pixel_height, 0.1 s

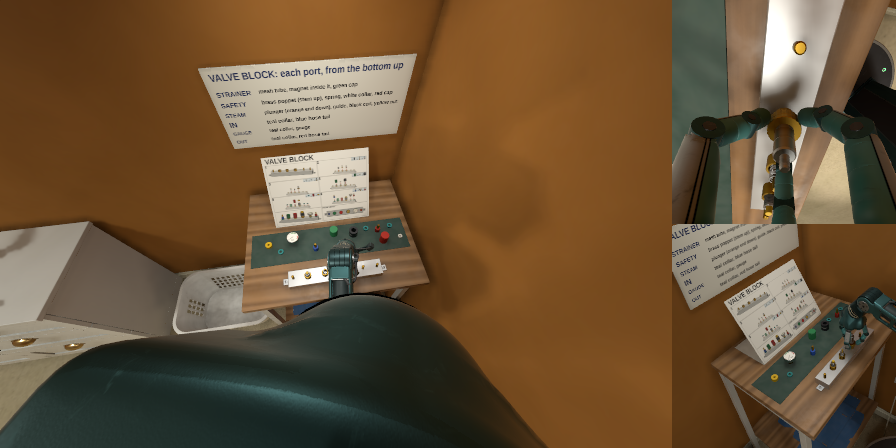R 28 786 314, 0 100 0, -20 0 -98, 32, tips 0 -24 153, 22 12 152, -21 12 153. Base. Head 20 57. Camera 844, 0 84 54, 100 0 0

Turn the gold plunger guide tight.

R342267058500542500482t500513494i483490491m518490490 B500500500
